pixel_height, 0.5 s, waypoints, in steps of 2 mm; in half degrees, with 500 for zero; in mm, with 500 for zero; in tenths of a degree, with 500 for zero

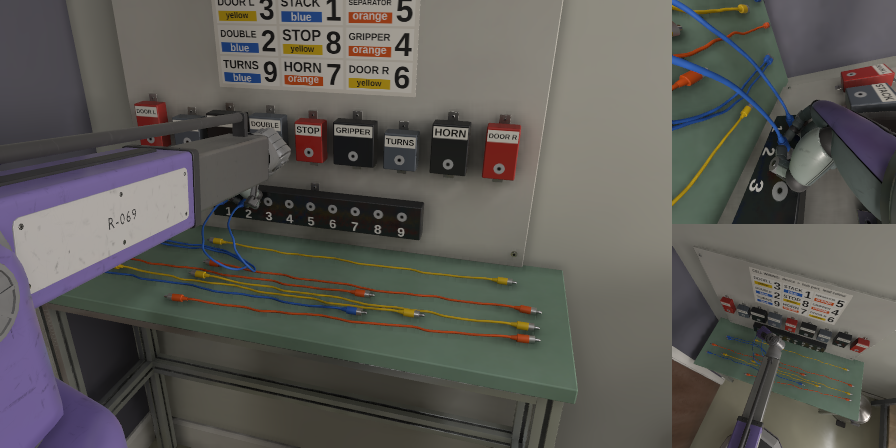R -207 473 1117, 16 82 55, -94 -6 35, 0, tips 20 37 104, 19 59 103, 7 33 70, -8 29 64, -17 31 56. Base. Camera 1367, 0 42 91, 100 1 0

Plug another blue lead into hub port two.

R247201447500500500500t501521485i504483489m500500500r500501499l501500501 B500500500
